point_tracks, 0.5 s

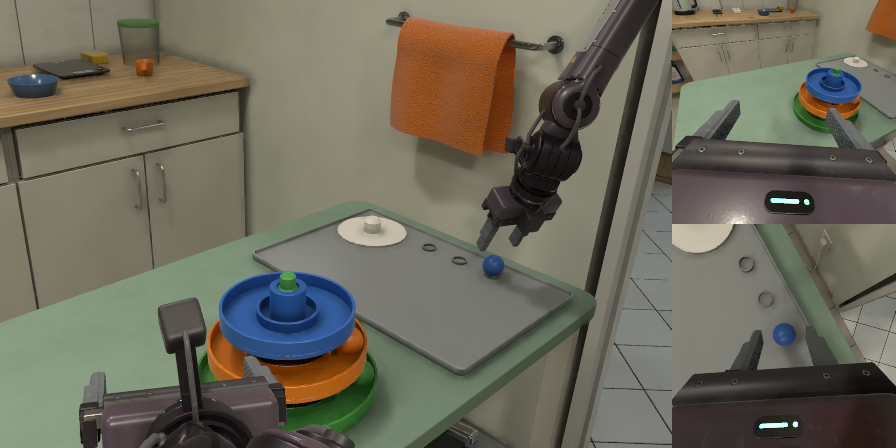R 279 28 1156, -19 62 76, 94 -11 33, 54. L -127 126 546, -31 -12 94, 95 -4 31, 110. Base. Camera 573, 4 -91 -42
0: (527.0, 193.2, 1.065)
1: (479.7, 242.0, 1.144)
2: (517.0, 236.9, 1.168)
10: (194.0, 442.9, 0.433)
11: (256.5, 370.3, 0.566)
12: (91.6, 388.8, 0.526)
base: (0.000, 0.000, 0.000)

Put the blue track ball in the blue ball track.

0: (521.9, 216.8, 1.087)
1: (475.7, 263.3, 1.165)
2: (512.3, 257.6, 1.190)
10: (194.2, 443.0, 0.433)
11: (256.5, 370.3, 0.566)
12: (91.7, 388.8, 0.526)
